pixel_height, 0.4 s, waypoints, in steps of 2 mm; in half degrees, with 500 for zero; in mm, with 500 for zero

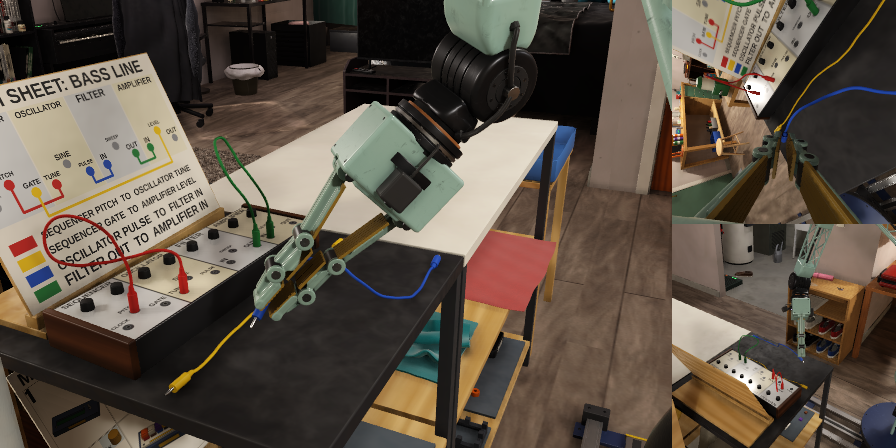R -76 375 666, -69 71 -14, 71 70 12, 10. Camera 1298, -1 40 92, 100 2 0

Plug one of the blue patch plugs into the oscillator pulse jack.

R260267466550483497490
